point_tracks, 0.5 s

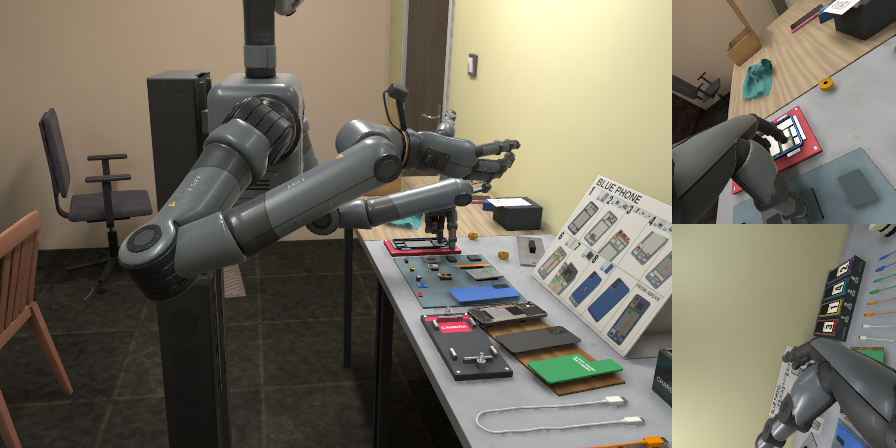R 239 -150 1040, 59 -41 70, 77 55 -33, 96, tips 17 -13 122, 29 106 123, 6 107 125, -18 107 121. L 293 48 1692, 4 99 16, 28 14 -95, 55, tips 17 3 124, 28 -95 125, 6 -44 75, -13 -40 66. Base. Camera 610, 1 -95 -31
0: (445.1, 156.6, 0.956)
1: (449.8, 115.6, 1.059)
2: (508.5, 150.7, 1.021)
3: (0.017, -0.013, 0.122)
4: (0.029, 0.106, 0.123)
5: (0.006, 0.107, 0.125)
6: (-0.018, 0.107, 0.121)
10: (442.4, 196.9, 1.673)
11: (449.2, 243.2, 1.656)
12: (436.8, 238.4, 1.728)
13: (0.017, 0.003, 0.124)
14: (0.028, -0.095, 0.125)
15: (0.006, -0.044, 0.075)
16: (-0.013, -0.040, 0.066)
base: (0.000, 0.000, 0.000)

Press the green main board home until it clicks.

0: (445.0, 156.8, 0.955)
1: (449.8, 115.7, 1.058)
2: (508.4, 150.8, 1.020)
10: (441.8, 204.0, 1.679)
11: (448.5, 250.2, 1.663)
12: (436.2, 245.1, 1.734)
